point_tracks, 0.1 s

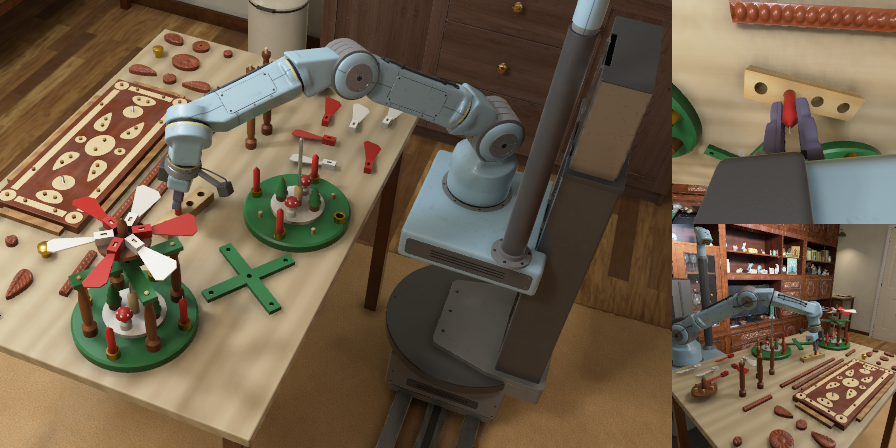R -316 -44 1608, -25 69 68, 10 -68 72, 12. Base. Camera 1163, 8 -72 -69
0: (183.5, 156.3, 1.526)
1: (174.5, 206.5, 1.597)
2: (178.4, 195.7, 1.620)
base: (0.000, 0.000, 0.000)

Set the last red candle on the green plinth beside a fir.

0: (183.6, 152.4, 1.520)
1: (175.2, 200.8, 1.595)
2: (177.6, 194.2, 1.609)
